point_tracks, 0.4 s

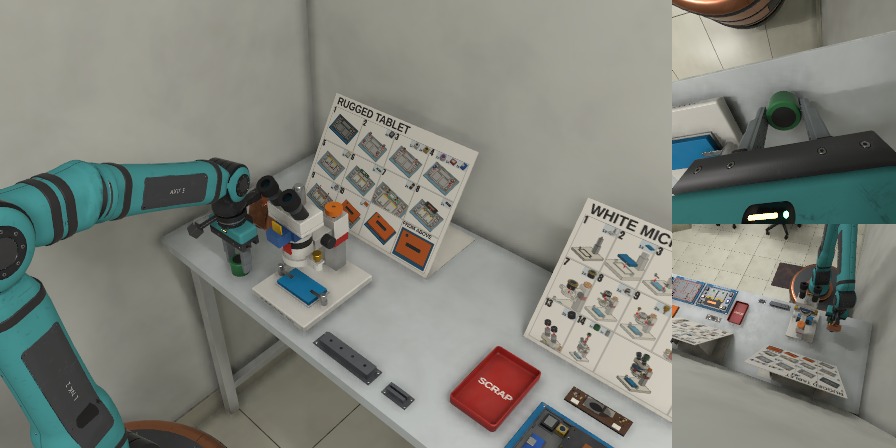R -221 87 1364, 3 79 62, -73 -40 55, 45. Base. Camera 934, -3 -78 -62
0: (230.9, 219.4, 1.290)
1: (247.4, 267.2, 1.346)
2: (229.1, 254.8, 1.382)
base: (0.000, 0.000, 0.000)

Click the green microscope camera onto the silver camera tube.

0: (231.7, 219.9, 1.289)
1: (246.0, 266.5, 1.349)
2: (231.1, 256.3, 1.378)
